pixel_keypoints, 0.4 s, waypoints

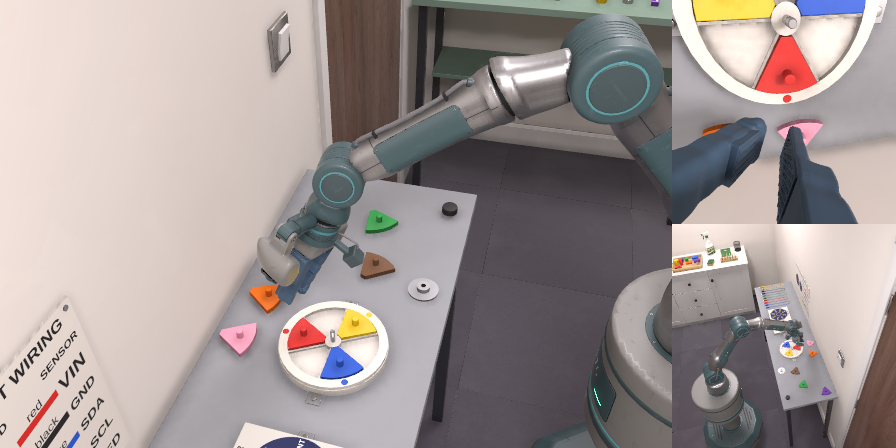R -80 113 1116, -35 74 57, -57 32 -76, 17. Camera 910, -4 -76 -65

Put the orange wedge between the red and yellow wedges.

R447498562431562561416574564
